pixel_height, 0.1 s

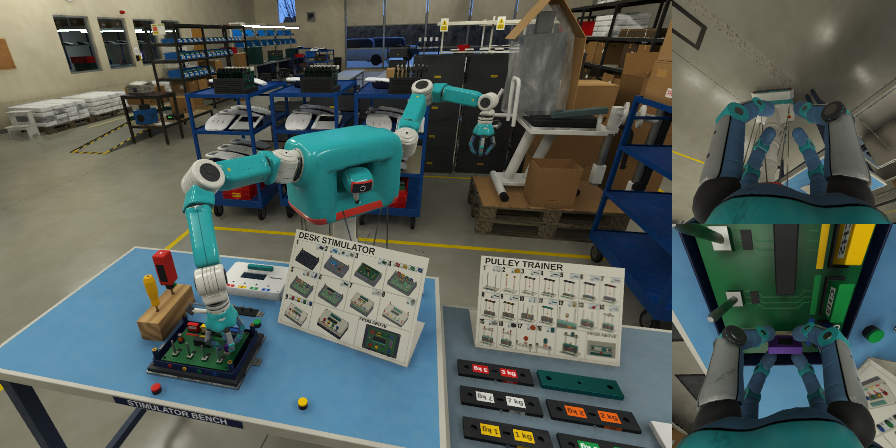R -314 745 756, 4 100 2, 84 -4 54, 30, tips 0 -22 123, 21 0 123, 0 22 123, -22 0 123. L 628 476 1602, 0 100 -2, 95 -1 -31, 32, tips 0 23 123, 23 0 123, 0 -23 123, -23 0 123. Base. Camera 800, -1 45 89, 100 2 0

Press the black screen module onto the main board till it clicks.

R226339067500500500499t500500500i500500500m500500500r500500500 L480151324500500500501t500500500i500500500m500500500r500500500 B500500500
